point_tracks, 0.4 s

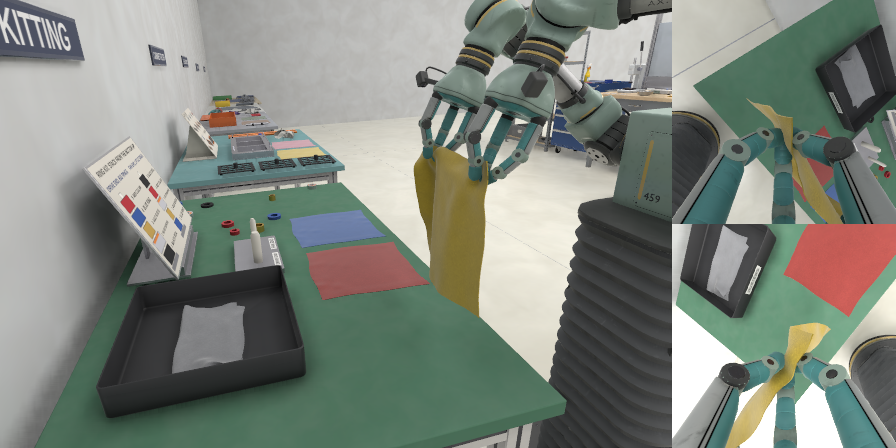R 177 -131 738, -37 89 25, 90 28 33, 0, tips 0 -7 148, 5 6 148, -7 6 149. L 213 -74 588, -37 90 24, -90 -28 -33, 0, tips 0 9 147, 6 -3 147, -5 -4 147. Base. Camera 481, -5 -93 -37
0: (462.0, 86.3, 0.708)
1: (427.7, 149.0, 0.734)
2: (436.8, 152.8, 0.741)
3: (0.000, -0.007, 0.148)
4: (0.005, 0.006, 0.148)
5: (-0.007, 0.006, 0.149)
10: (521.7, 90.8, 0.559)
11: (476.6, 169.6, 0.585)
12: (487.4, 174.1, 0.591)
13: (0.000, 0.009, 0.147)
14: (0.006, -0.003, 0.147)
15: (-0.005, -0.004, 0.147)
base: (0.000, 0.000, 0.000)

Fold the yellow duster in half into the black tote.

0: (463.7, 85.8, 0.706)
1: (424.9, 146.8, 0.730)
2: (442.7, 154.2, 0.743)
3: (0.000, 0.014, 0.135)
4: (-0.016, -0.010, 0.131)
5: (0.018, -0.010, 0.130)
10: (524.1, 90.3, 0.557)
11: (474.1, 167.4, 0.581)
12: (493.7, 175.4, 0.593)
13: (0.000, -0.009, 0.137)
14: (-0.017, 0.010, 0.131)
15: (0.017, 0.010, 0.131)
base: (0.018, -0.007, 0.000)
